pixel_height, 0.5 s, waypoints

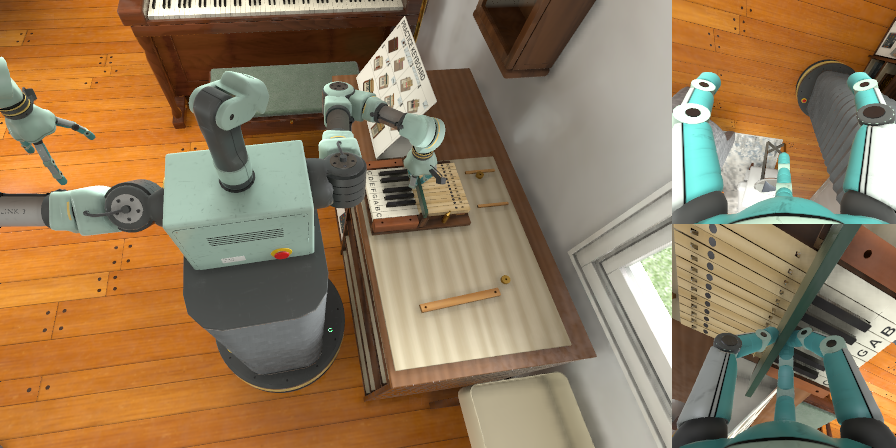R 304 971 681, 13 99 4, -99 13 -5, 3, tips 0 -15 145, 7 5 143, -3 5 145. L -652 783 599, 0 100 0, 64 0 77, 142, tips 0 82 147, 71 -41 147, -71 -41 147. Base. Camera 1082, 4 88 47, 100 -5 0

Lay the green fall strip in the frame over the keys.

R414182108497496501518t500525485i475485479m525481475 L060153300500500500500 B500500500
